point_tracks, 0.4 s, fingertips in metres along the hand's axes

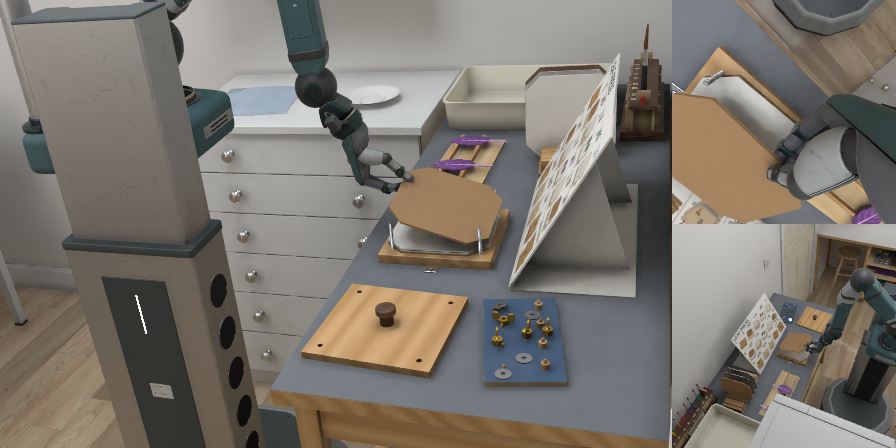R 129 -80 1506, 93 35 -12, -20 75 63, 0, tips 15 42 122, 20 55 124, 6 55 124. Base. Camera 711, -12 -89 -44
0: (344.5, 157.0, 1.521)
1: (406.9, 174.8, 1.500)
2: (404.1, 183.4, 1.513)
3 thumb: (0.015, 0.042, 0.122)
4 index: (0.020, 0.055, 0.124)
5 middle: (0.006, 0.055, 0.124)
base: (0.000, 0.000, 0.000)

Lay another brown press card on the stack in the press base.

0: (341.5, 174.0, 1.539)
1: (404.2, 185.1, 1.511)
2: (402.7, 193.7, 1.523)
3 thumb: (0.016, 0.050, 0.119)
4 index: (0.020, 0.048, 0.122)
5 middle: (0.005, 0.051, 0.123)
